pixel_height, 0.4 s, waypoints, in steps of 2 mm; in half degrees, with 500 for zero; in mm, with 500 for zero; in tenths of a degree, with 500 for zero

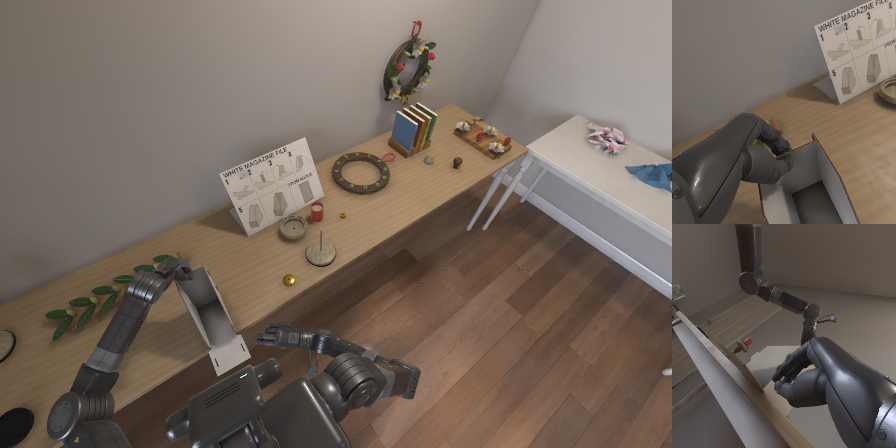R -217 1139 381, -93 32 17, -36 -91 -22, 0, tips 15 43 124, 24 52 126, 6 52 125, -10 41 59, -21 40 54. L -443 944 520, 29 94 19, 52 1 -85, 0, tips 15 -41 124, 22 -54 126, 7 -53 124, -11 -43 56, -22 -42 51. Base. Camera 1961, 3 78 62, 100 -4 0

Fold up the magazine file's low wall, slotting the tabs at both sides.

R260362389532506543500t500503499i500498499m500499500r500501501l500500500 L189276505499500500500t502474488i499514494m499511494r500500500l500500500 B500500500
